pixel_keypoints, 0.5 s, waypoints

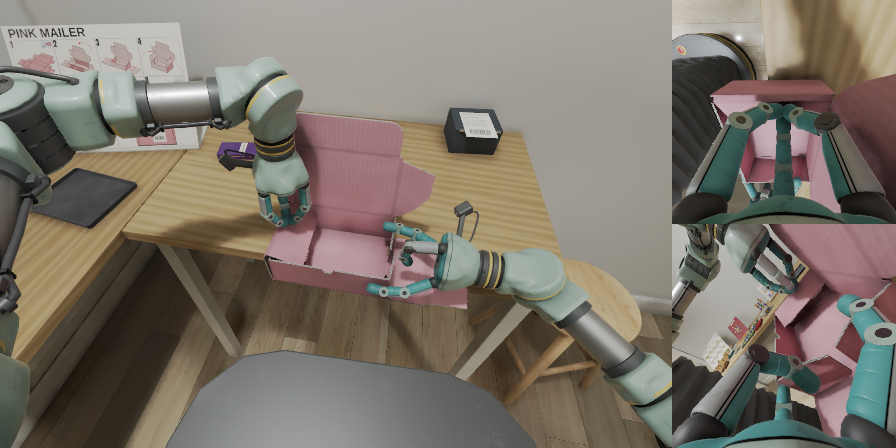R 82 43 562, -96 -18 20, 8 54 84, 95, tips 0 27 97, 65 31 146, -59 33 150. L -91 -13 617, 0 67 75, -31 -71 63, 0, tips 0 6 147, 7 -4 147, -6 -4 147. Base. Head 8 48. Camera 1339, 0 -67 -75

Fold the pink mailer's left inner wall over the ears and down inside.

R619560509548510508545562510t500500501i499515498m502500500 L443423521449482535455512499t500474481i468519472m532519470 B500500500
